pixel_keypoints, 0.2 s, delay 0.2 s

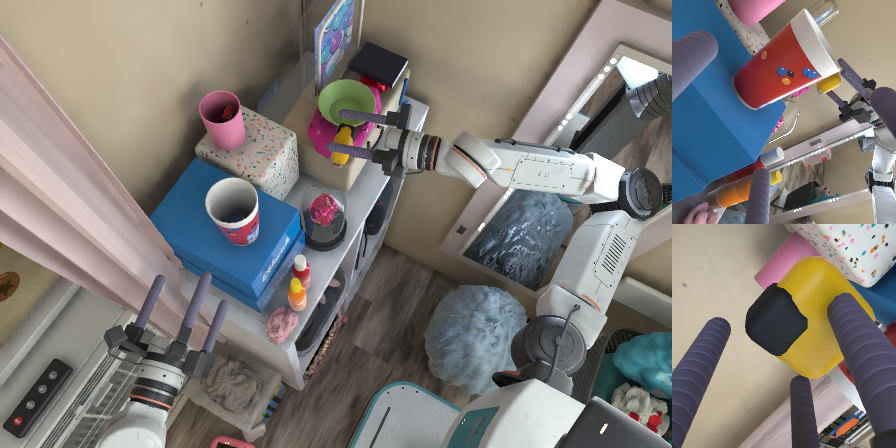R 9 -165 938, -94 -22 28, 16 45 88, 73. L -231 108 814, 23 -84 49, 45 -35 -82, 116. Camera 1094, 4 -39 -92

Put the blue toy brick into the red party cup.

R603383551543346559546383545 L332701500
